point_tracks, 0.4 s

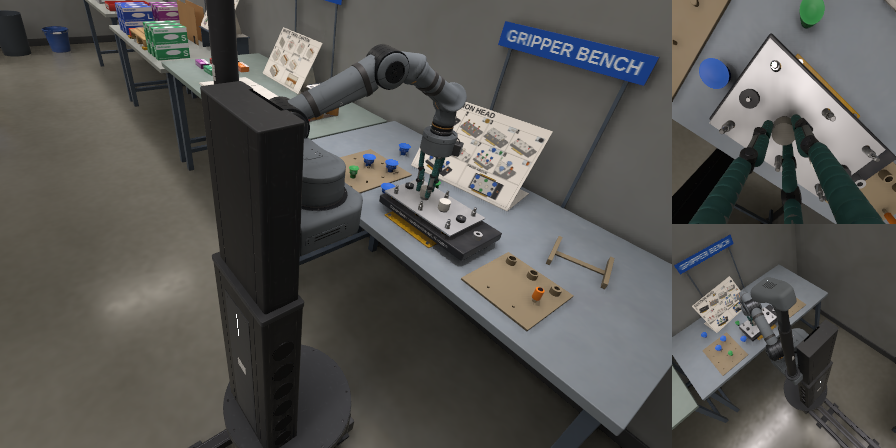R 292 -112 1283, -8 80 59, 86 -24 45, 34. Base. Camera 748, 8 -80 -59
0: (433.9, 155.0, 1.211)
1: (419.0, 190.2, 1.270)
2: (431.6, 186.8, 1.295)
base: (0.000, 0.000, 0.000)

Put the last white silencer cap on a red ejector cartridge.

0: (433.7, 155.7, 1.212)
1: (418.0, 187.2, 1.290)
2: (432.6, 191.3, 1.276)
